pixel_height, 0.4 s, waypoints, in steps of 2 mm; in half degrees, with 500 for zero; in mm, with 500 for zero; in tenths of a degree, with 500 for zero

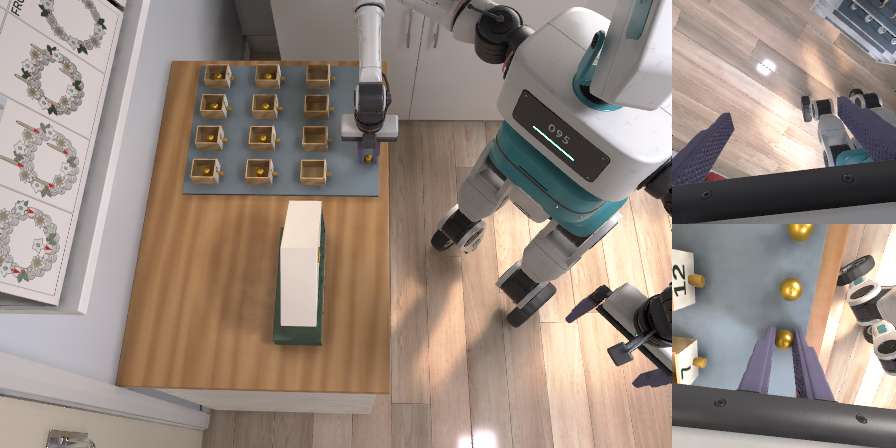R 39 1252 705, 0 100 0, 100 0 -4, 22. L 414 943 169, 0 100 0, -65 0 76, 128. Base. Camera 2126, -3 92 39, 100 3 0

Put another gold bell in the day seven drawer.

R367154445500500500479
